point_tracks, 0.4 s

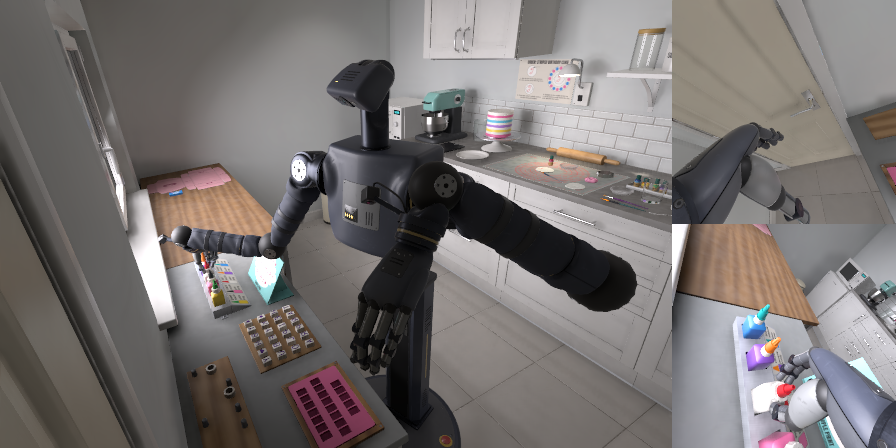R -506 170 1474, 7 90 43, 22 -44 87, 31, tips 15 24 124, 24 70 126, 6 70 125, -10 42 56, -23 42 51. L 70 159 548, 7 90 44, 67 -37 64, 96, tips 15 12 123, 21 -106 124, 4 -106 125, -13 -107 122, -28 -104 102. Base. Camera 860, -7 -90 -44
0: (199.0, 239.5, 1.422)
1: (202.6, 270.0, 1.452)
2: (209.4, 263.0, 1.496)
3: (0.015, 0.024, 0.124)
4: (0.024, 0.070, 0.126)
5: (0.006, 0.070, 0.125)
6: (-0.010, 0.042, 0.056)
7: (-0.023, 0.042, 0.051)
10: (381.8, 262.0, 0.496)
11: (405.2, 311.4, 0.586)
12: (358.2, 355.7, 0.511)
13: (0.015, 0.012, 0.123)
14: (0.021, -0.106, 0.124)
15: (0.004, -0.106, 0.125)
16: (-0.013, -0.107, 0.122)
17: (-0.028, -0.104, 0.102)
base: (0.000, 0.000, 0.000)

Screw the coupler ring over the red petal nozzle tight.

0: (199.5, 239.4, 1.423)
1: (208.8, 269.1, 1.454)
2: (204.0, 263.6, 1.495)
3: (0.015, 0.021, 0.124)
4: (0.024, 0.071, 0.126)
5: (0.006, 0.072, 0.125)
6: (-0.010, 0.040, 0.064)
7: (-0.021, 0.039, 0.057)
10: (382.4, 261.3, 0.496)
11: (405.6, 310.8, 0.586)
12: (358.7, 354.9, 0.511)
